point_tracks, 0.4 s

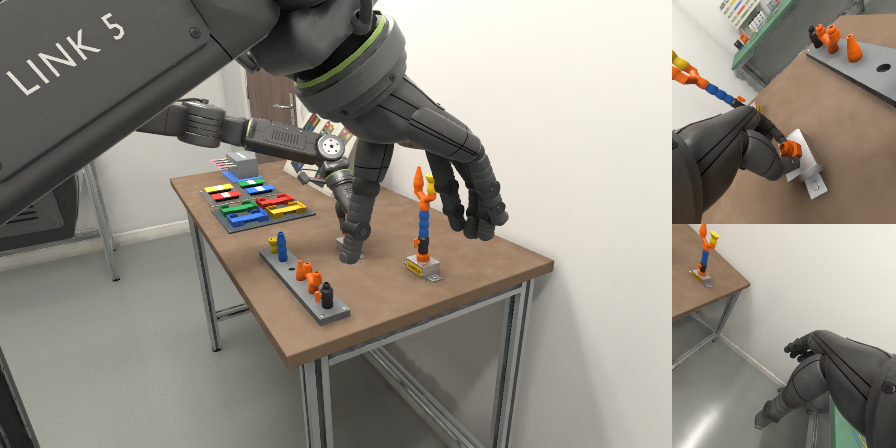R 54 8 318, 4 93 37, 89 -20 41, 81, tips 13 -10 103, 18 89 104, 3 89 105, -11 90 102, -24 88 86. L 32 26 1012, 5 93 37, -53 -29 80, 10, tips 15 -24 104, 12 -56 105, 6 -38 53, -9 -35 48, -18 -34 43. Base. Camera 439, -4 -93 -37
0: (413.7, 58.1, 0.274)
1: (349.2, 249.2, 0.298)
2: (462.7, 219.9, 0.339)
3: (0.013, -0.010, 0.103)
4: (0.018, 0.089, 0.104)
5: (0.003, 0.089, 0.105)
6: (-0.011, 0.090, 0.102)
7: (-0.024, 0.088, 0.086)
10: (346.7, 184.3, 0.968)
11: (345.4, 232.0, 1.024)
12: (352.6, 236.0, 1.000)
13: (0.015, -0.024, 0.104)
14: (0.012, -0.056, 0.105)
15: (0.006, -0.038, 0.053)
16: (-0.009, -0.035, 0.048)
17: (-0.018, -0.034, 0.043)
base: (0.000, 0.000, 0.000)

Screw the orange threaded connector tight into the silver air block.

0: (413.9, 58.3, 0.274)
1: (349.1, 249.6, 0.297)
2: (462.7, 220.2, 0.339)
10: (346.7, 184.6, 0.966)
11: (346.3, 233.0, 1.018)
12: (350.1, 235.9, 1.001)
13: (0.018, -0.063, 0.083)
14: (0.021, -0.018, 0.083)
16: (-0.009, -0.035, 0.047)
17: (-0.017, -0.034, 0.043)
